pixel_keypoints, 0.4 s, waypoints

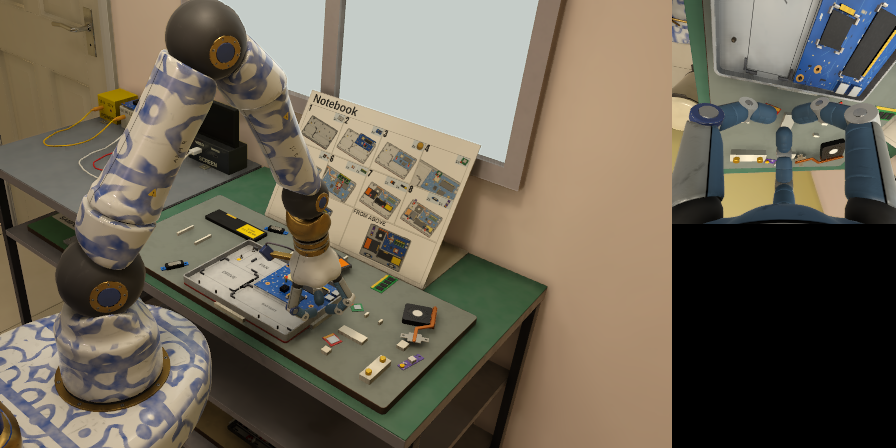R -27 155 1225, 8 79 60, 78 -43 46, 18, tips 0 -17 133, 15 9 133, -15 9 132. Base. Camera 812, 7 -86 -50

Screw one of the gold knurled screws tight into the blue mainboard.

R502578463505671455508647467t500500500i500499500m500500500 B500500500
